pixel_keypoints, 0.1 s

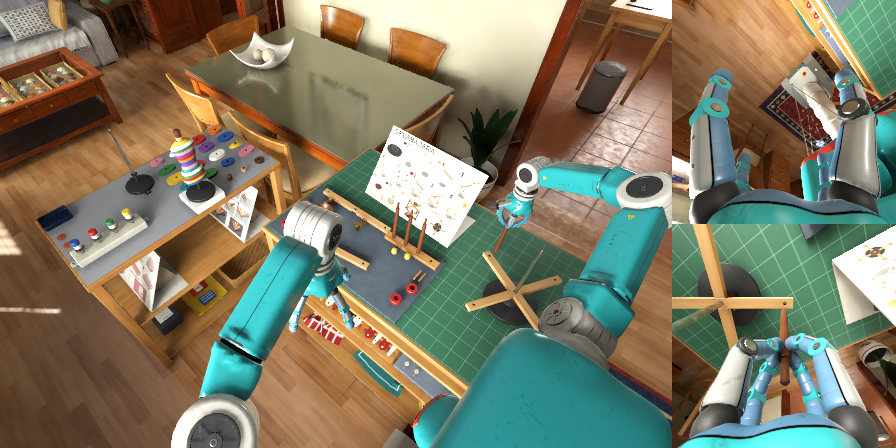R 540 -3 1172, 2 65 76, 47 -68 57, 8, tips 0 -10 122, 11 0 123, 0 12 122, -11 0 123. L -28 146 721, 2 65 76, 68 -57 47, 126, tips 0 73 123, 73 0 123, 0 -73 123, -73 0 123. Base. Camera 1133, -2 -65 -76

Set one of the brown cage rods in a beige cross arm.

R684458501670501503672495499t500512493i481500488m500482489r519500488 L481559500 B500500500
